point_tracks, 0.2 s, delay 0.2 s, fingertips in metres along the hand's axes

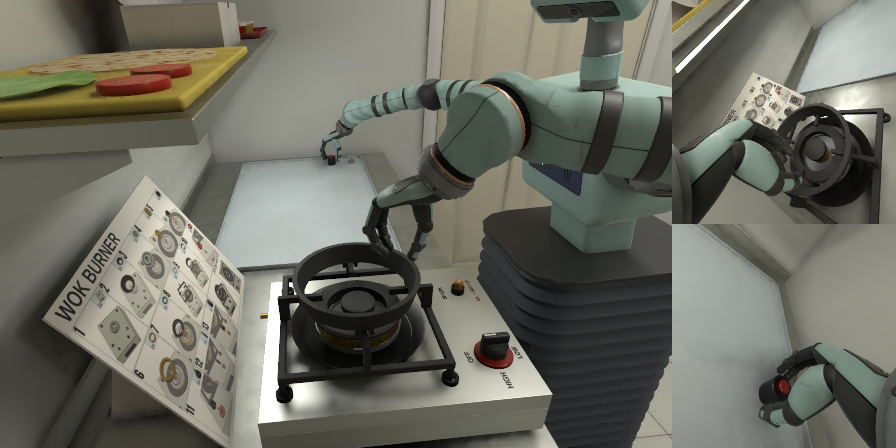R -17 -249 1560, 4 88 47, -83 -23 50, 44, tips 13 11 104, 20 68 106, 5 68 106. L 81 32 533, 4 89 46, 88 19 -44, 22, tips 13 -22 104, 20 -56 105, 5 -56 105. Base. Camera 537, -4 -88 -47
0: (329.1, 125.1, 1.504)
1: (337.7, 158.1, 1.544)
2: (323.5, 155.5, 1.576)
3 thumb: (0.013, 0.011, 0.104)
4 index: (0.020, 0.068, 0.106)
5 middle: (0.005, 0.068, 0.106)
10: (401.7, 158.7, 0.478)
11: (414.0, 251.8, 0.524)
12: (383.4, 244.7, 0.543)
13 thumb: (0.013, -0.022, 0.104)
14 index: (0.020, -0.056, 0.105)
15 middle: (0.005, -0.056, 0.105)
base: (0.000, 0.000, 0.000)

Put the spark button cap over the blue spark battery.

0: (329.1, 124.7, 1.505)
1: (336.7, 157.6, 1.547)
2: (324.5, 155.4, 1.575)
3 thumb: (0.013, 0.017, 0.104)
4 index: (0.020, 0.063, 0.105)
5 middle: (0.005, 0.063, 0.104)
10: (401.6, 158.6, 0.478)
11: (413.8, 251.7, 0.524)
12: (383.5, 244.7, 0.543)
13 thumb: (0.013, -0.023, 0.104)
15 middle: (0.005, -0.057, 0.105)
